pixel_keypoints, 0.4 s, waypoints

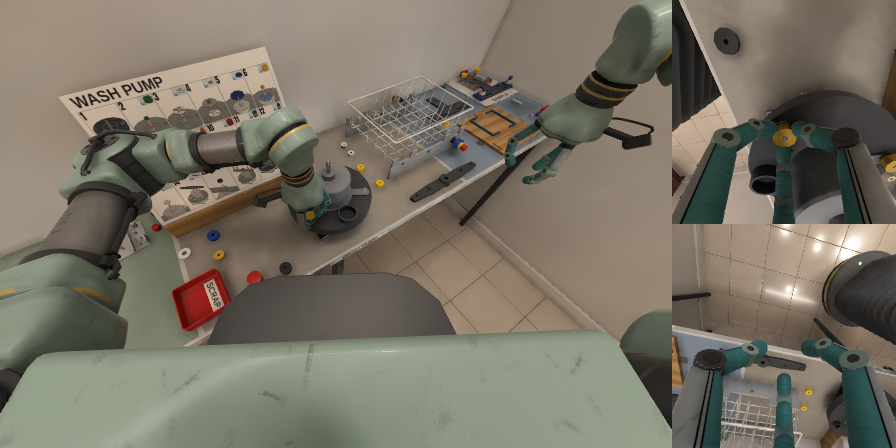R 413 -122 484, 0 53 85, -96 23 -14, 45, tips 0 -30 147, 26 15 146, -26 15 146. L -65 -21 558, 4 47 88, -79 -52 31, 20, tips 0 18 145, 16 -8 145, -16 -9 146. Base. Camera 556, 0 -53 -85

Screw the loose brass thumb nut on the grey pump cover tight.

R739337500702410501675419499t500500500i500500500m500500500 L465441498470481496476490503t500477486i471515478m531518475 B500500500
